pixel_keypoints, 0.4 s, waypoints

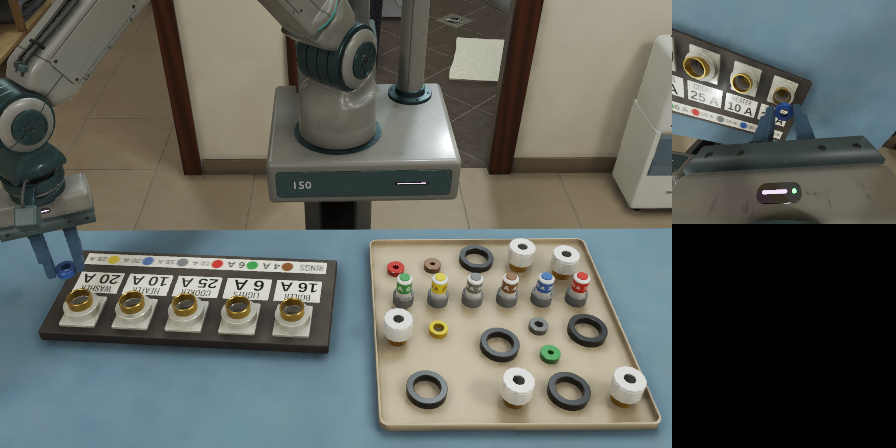R -359 53 877, 0 77 64, -93 23 -28, 25. Base. Camera 710, -1 -77 -64

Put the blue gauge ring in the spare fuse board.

R214478523245580517230585525 B500500500
